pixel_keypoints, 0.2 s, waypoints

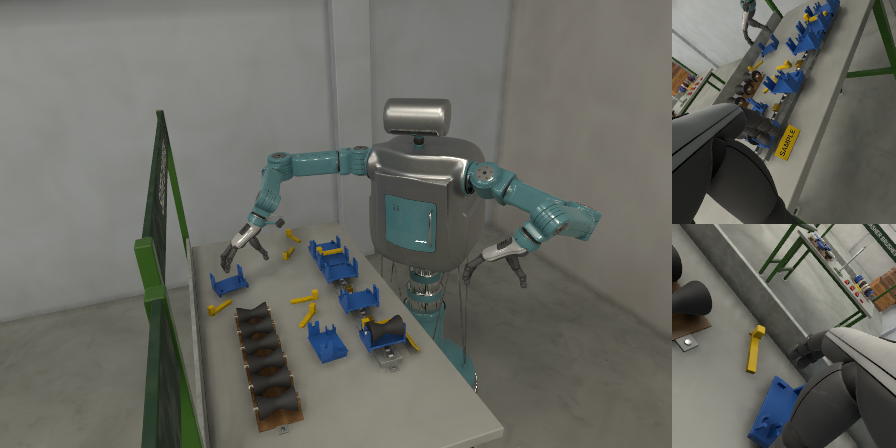R -292 132 1536, 5 91 42, -86 25 -44, 96, tips 15 -21 118, 21 115 119, 4 115 120. L 407 150 1203, 5 91 42, 96 7 -27, 96, tips 15 22 118, 21 -115 119, 5 -115 120. Base. Camera 849, -5 -91 -42

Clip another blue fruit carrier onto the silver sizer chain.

R384506529405546529373562527t501500500i500501499m500500500 L661524501681589500633583500t500500500i500500500 B500500500
